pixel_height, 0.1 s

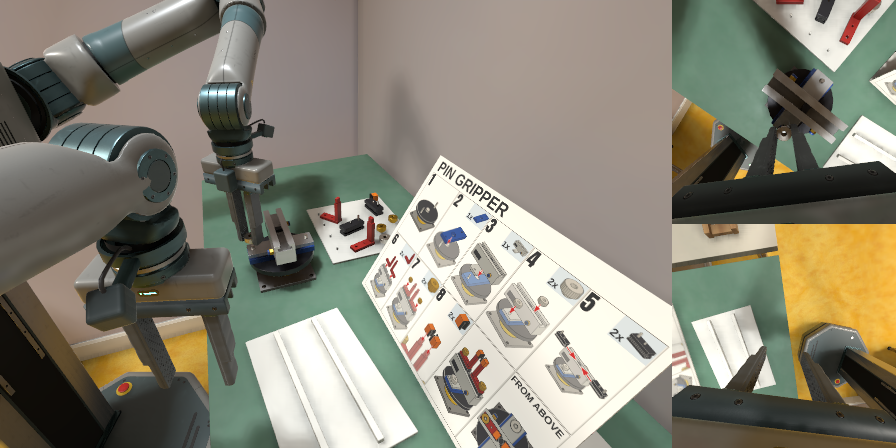R -175 371 257, 0 100 1, -100 0 -3, 64. L -188 413 597, 0 100 0, 90 0 -43, 25. Base. Camera 519, -2 55 84, 100 3 0

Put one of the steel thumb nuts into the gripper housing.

R197371148 L250236103500500500476 B500500500
